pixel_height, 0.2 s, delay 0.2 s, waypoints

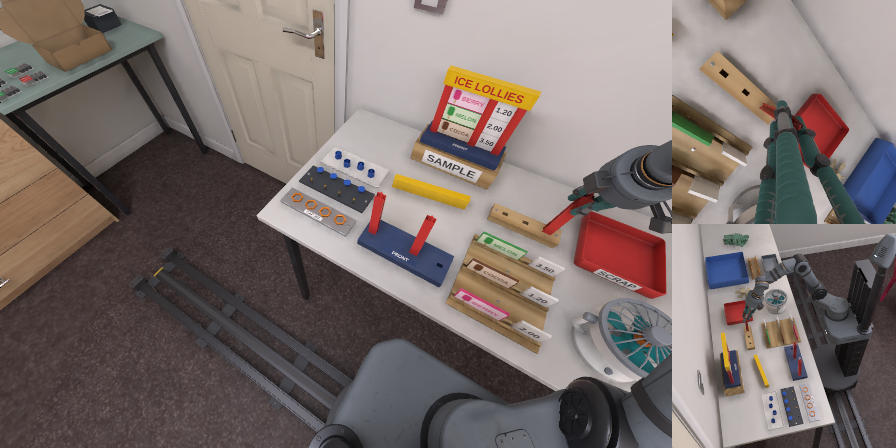R 572 521 395, 23 91 36, 48 -42 77, 25. Base. Camera 671, 0 84 54, 100 0 0

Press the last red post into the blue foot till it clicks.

R582200158500500500475 B500499500
